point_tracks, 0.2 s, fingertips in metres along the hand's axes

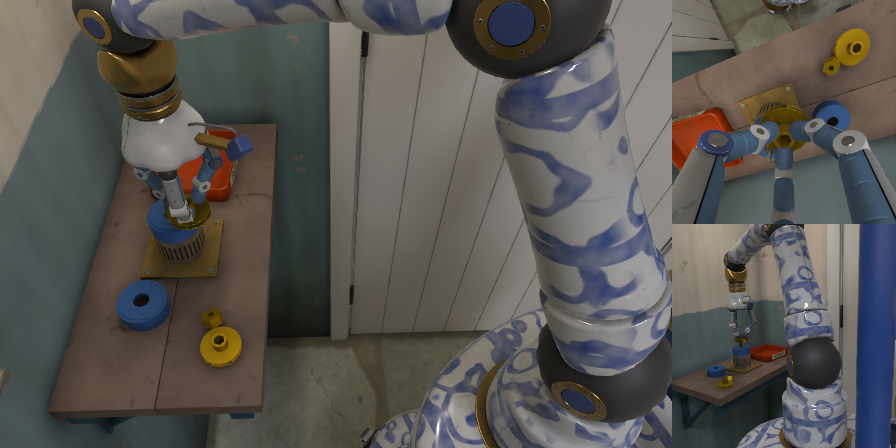R -182 -28 644, 0 62 78, -75 52 -41, 11, tips 0 -13 146, 12 7 146, -12 7 146. Base. Camera 632, 1 -62 -78
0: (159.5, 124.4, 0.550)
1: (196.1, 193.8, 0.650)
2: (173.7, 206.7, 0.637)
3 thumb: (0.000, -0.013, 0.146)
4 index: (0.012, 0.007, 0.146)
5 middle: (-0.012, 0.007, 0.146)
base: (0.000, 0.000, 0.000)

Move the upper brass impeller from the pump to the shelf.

0: (186.7, 165.0, 0.567)
1: (214.2, 228.6, 0.665)
2: (201.7, 238.1, 0.656)
3 thumb: (0.000, -0.001, 0.140)
4 index: (-0.003, -0.002, 0.137)
5 middle: (0.004, -0.004, 0.136)
